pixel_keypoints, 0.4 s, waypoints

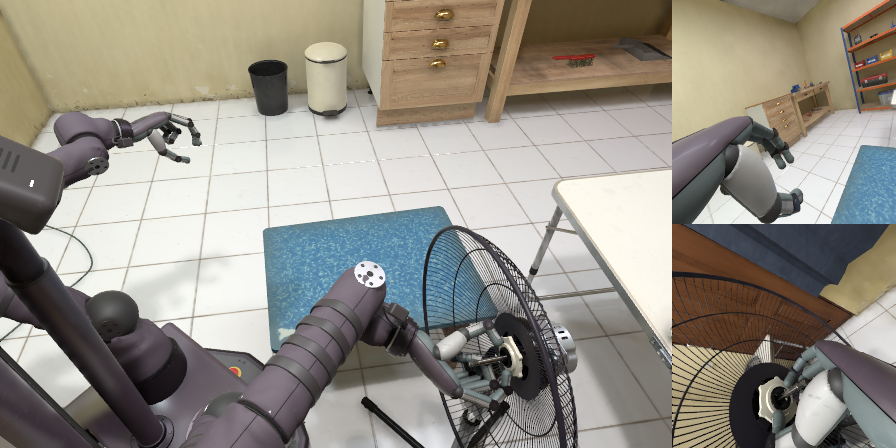R 262 201 666, 99 -16 5, 16 95 -27, 18, tips 14 17 122, 15 65 123, 7 35 76, -9 32 67, -22 32 59. L -362 -184 1098, 56 44 70, -38 89 -25, 34, tips 15 -17 139, 24 -66 140, 6 -66 141, -9 -32 70, -22 -32 62. Camera 1406, -2 -73 -69

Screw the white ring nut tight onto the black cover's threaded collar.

R594710498673689481671703518t502509498i502489496m500500493r500502495l500502495 L313345500350400501358377499t500500500i500500500m500500500r500500500l500500500
